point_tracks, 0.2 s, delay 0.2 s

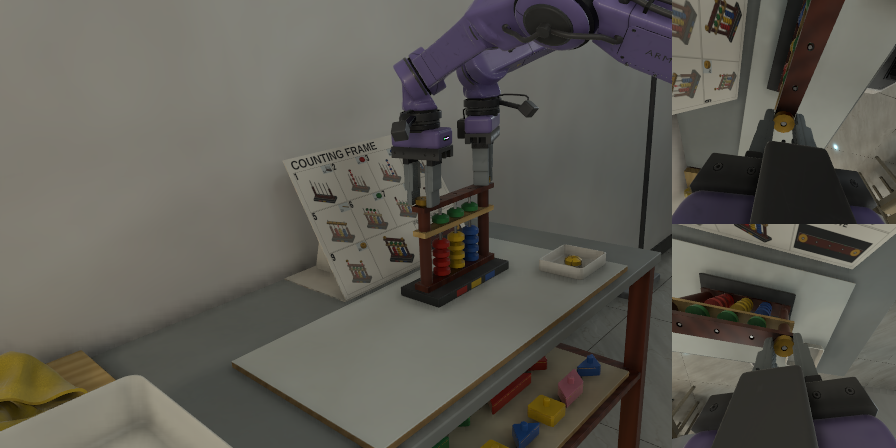R 289 -92 1123, 8 95 29, 41 -30 86, 27. L 154 -45 1007, 7 95 29, 76 13 -64, 29. Base. Camera 466, -8 -95 -29
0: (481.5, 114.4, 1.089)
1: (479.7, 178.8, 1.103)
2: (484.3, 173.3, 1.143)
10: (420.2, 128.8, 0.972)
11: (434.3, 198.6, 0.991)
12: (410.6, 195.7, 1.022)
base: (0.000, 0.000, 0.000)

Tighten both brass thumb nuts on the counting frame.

0: (480.8, 114.5, 1.088)
1: (476.2, 176.7, 1.123)
2: (486.6, 175.7, 1.123)
10: (419.8, 128.9, 0.973)
11: (421.8, 198.6, 0.998)
12: (422.9, 195.6, 1.017)
